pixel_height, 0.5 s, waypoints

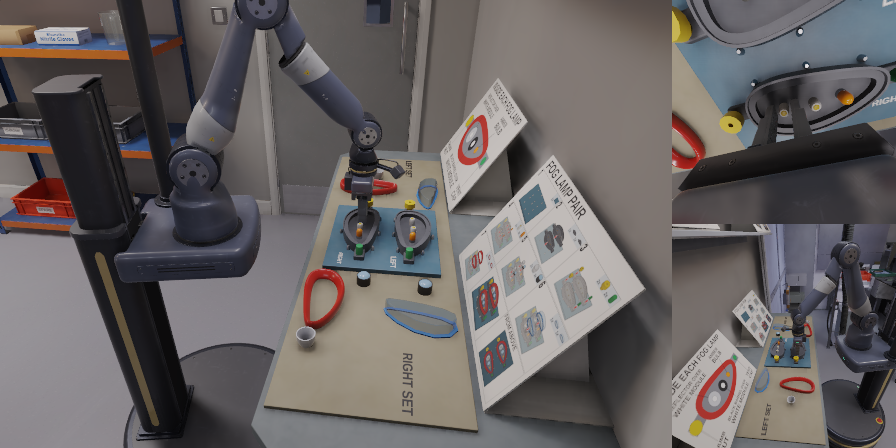R 63 578 984, 0 100 0, -14 0 -99, 22. Base. Camera 625, 0 52 85, 100 1 0

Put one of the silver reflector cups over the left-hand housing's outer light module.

R362206071
